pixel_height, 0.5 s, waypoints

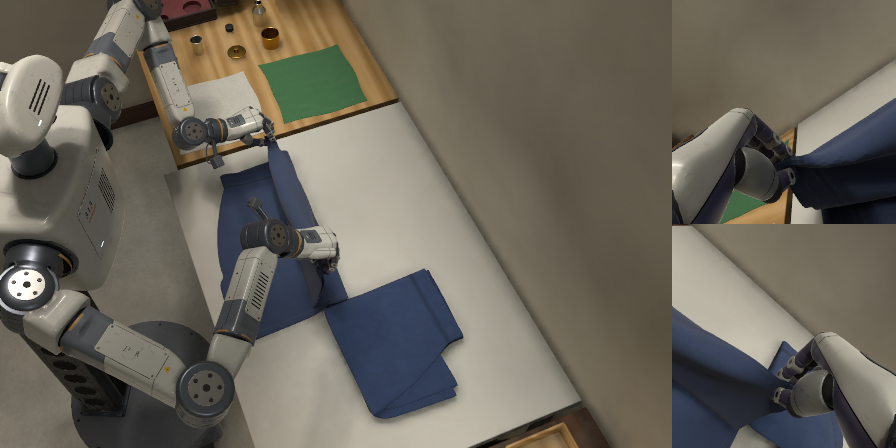R -55 1367 827, 7 100 3, 89 -8 46, 0, tips 15 37 125, 21 51 126, 4 51 126, -13 47 122, -28 49 109. L -189 1440 1229, 50 83 25, -75 56 -36, 0, tips 16 -32 123, 21 -48 125, 3 -46 125, -12 -47 122, -28 -49 110. Base. Camera 1559, -1 83 56, 100 1 0

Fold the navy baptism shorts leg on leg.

R335243221501500498500t505538481i498478490m501489494r500500500l500500500 L278131132498500503500t503469487i497520489m503509495l500500500 B500500500
